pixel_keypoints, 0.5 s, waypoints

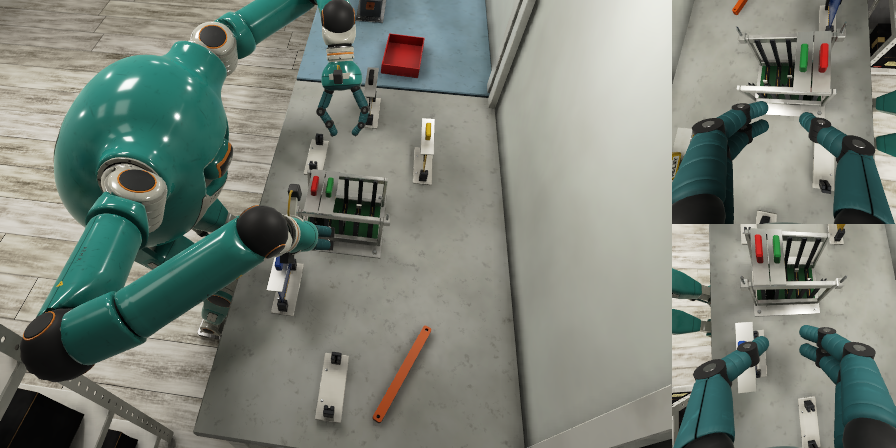R -52 25 849, 21 6 98, 97 7 -22, 34, tips 0 -26 146, 12 25 147, -12 25 146. L 20 -219 1037, 7 94 33, -98 1 18, 34, tips 0 26 146, 12 -25 146, -12 -25 146. Base. Camera 921, 0 -56 -83

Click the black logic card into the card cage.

R452515500457517501486520500t500500500i500501500m500501500 L526203585515281593539280593t500500500i500500500m500500500 B500500500
